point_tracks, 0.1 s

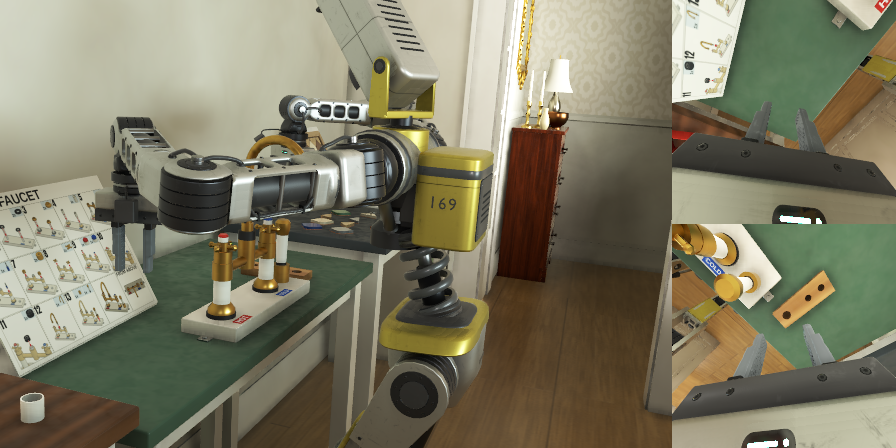R -110 -67 1714, -6 98 19, -69 -18 70, 52. L -331 66 1169, -5 98 20, 100 7 -5, 35. Base. Camera 502, 6 -98 -20
0: (291.9, 145.2, 1.691)
1: (299.0, 197.5, 1.689)
2: (279.8, 192.8, 1.739)
10: (132.8, 190.7, 1.144)
11: (149.6, 264.2, 1.167)
12: (116.5, 261.8, 1.170)
base: (0.000, 0.000, 0.000)

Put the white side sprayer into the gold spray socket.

0: (293.9, 151.4, 1.738)
1: (301.0, 202.2, 1.737)
2: (282.0, 197.5, 1.787)
10: (132.7, 190.6, 1.144)
11: (149.5, 264.1, 1.167)
12: (116.5, 261.8, 1.170)
